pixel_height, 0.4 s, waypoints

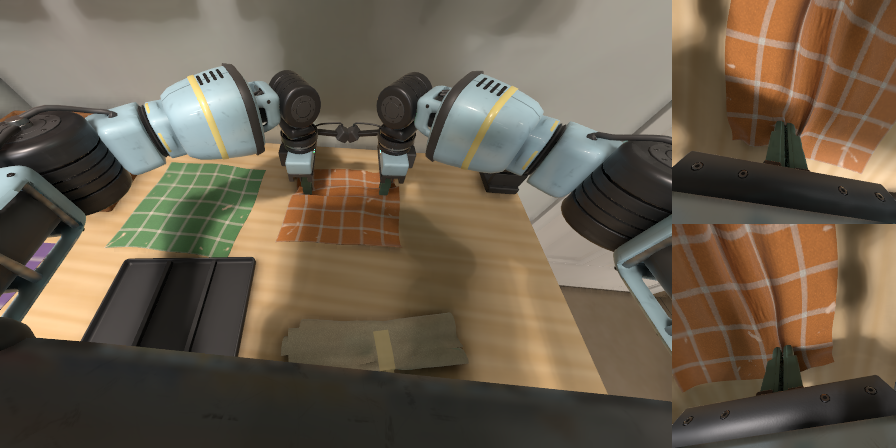R 113 415 393, 0 100 0, 4 0 100, 2. L -67 415 395, 1 100 -1, -3 -1 -100, 2. Base. Head 5 55. Camera 429, 0 82 57, 100 0 0

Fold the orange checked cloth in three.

R384185027501501500499 L306184028502501500499 B500500500
